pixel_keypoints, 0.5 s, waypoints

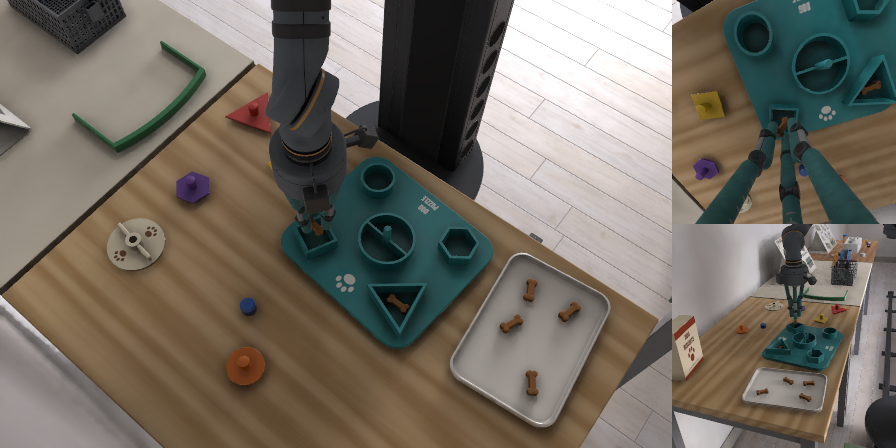R -32 -8 1036, 2 47 88, 94 29 -18, 19. Camera 996, -2 -47 -88

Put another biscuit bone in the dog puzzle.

R480450528478506523490511527
